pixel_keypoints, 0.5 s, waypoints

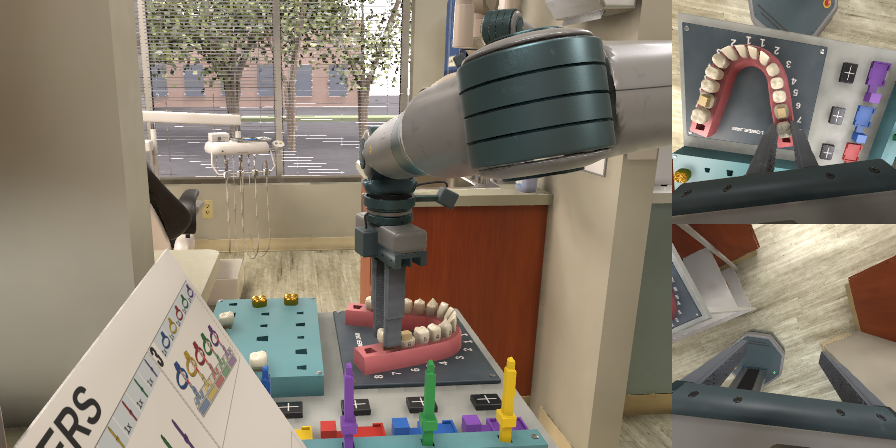R 345 -158 1239, 0 97 24, 44 -22 87, 128. L 73 156 814, 0 97 24, 37 23 -90, 24. Base. Camera 374, 0 -97 -24

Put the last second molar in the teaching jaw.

R659308500649397500662386500 L551550502555678506544662498 B500500500
